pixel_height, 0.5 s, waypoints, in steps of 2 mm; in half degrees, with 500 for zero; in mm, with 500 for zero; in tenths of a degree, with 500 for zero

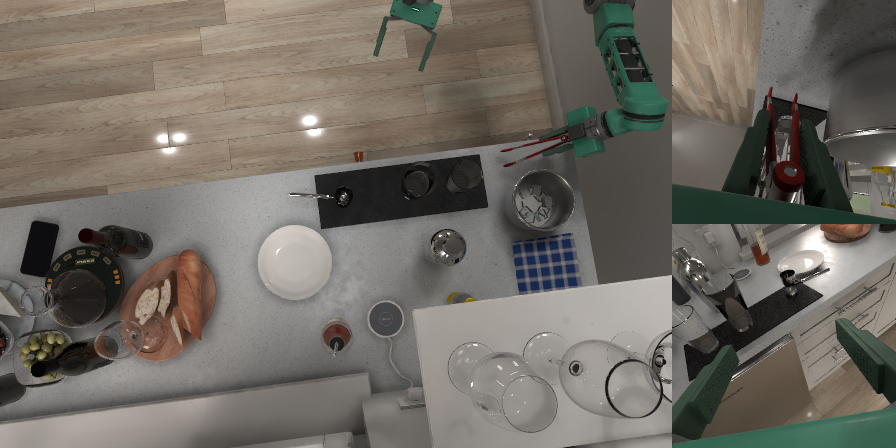R 152 1177 540, -30 42 -86, -94 0 33, 104. L 524 1265 345, -61 79 -10, 16 0 -99, 29. Base. Camera 2282, 0 99 12, 100 0 0

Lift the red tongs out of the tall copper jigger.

R398058553 L544144518500500500499 B500500500
